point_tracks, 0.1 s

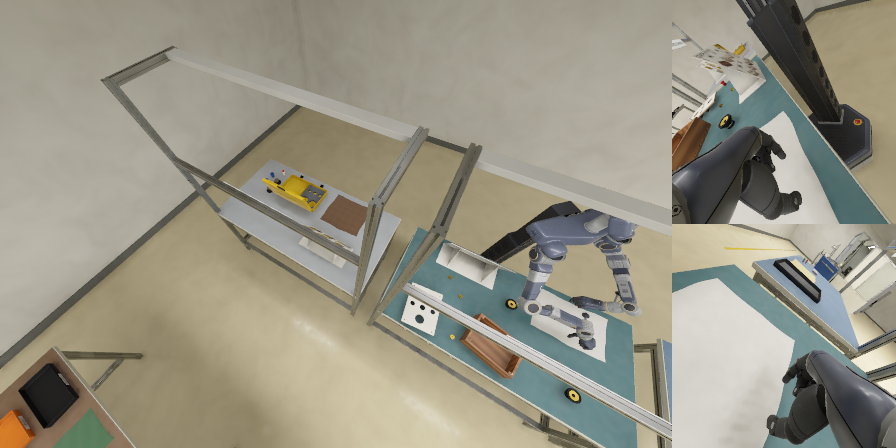R 1507 728 1407, 3 51 86, 84 45 -30, 32, tips 15 14 124, 15 79 125, 6 44 74, -10 40 66, -21 39 60. L 1630 540 1516, 3 52 85, 84 45 -30, 32, tips 15 -14 124, 15 -79 126, 6 -43 74, -10 -40 66, -22 -39 60. Base. Camera 2501, -3 -52 -86
0: (593.2, 337.4, 1.305)
1: (570.1, 336.3, 1.415)
2: (579.7, 341.3, 1.400)
3: (0.015, 0.014, 0.124)
4: (0.015, 0.079, 0.125)
5: (0.006, 0.044, 0.074)
6: (-0.010, 0.040, 0.066)
7: (-0.021, 0.039, 0.060)
10: (592.8, 298.7, 1.413)
11: (580.4, 304.9, 1.508)
12: (571.4, 300.6, 1.523)
13: (0.015, -0.014, 0.124)
14: (0.015, -0.079, 0.126)
15: (0.006, -0.043, 0.074)
16: (-0.010, -0.040, 0.066)
17: (-0.022, -0.039, 0.060)
base: (0.000, 0.000, 0.000)

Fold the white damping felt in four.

0: (591.3, 337.6, 1.314)
1: (568.6, 336.7, 1.425)
2: (578.0, 341.6, 1.409)
3: (0.014, 0.015, 0.124)
6: (-0.010, 0.041, 0.066)
10: (591.3, 299.3, 1.422)
11: (578.8, 305.4, 1.517)
12: (570.0, 301.1, 1.533)
14: (0.016, -0.079, 0.126)
17: (-0.021, -0.039, 0.060)
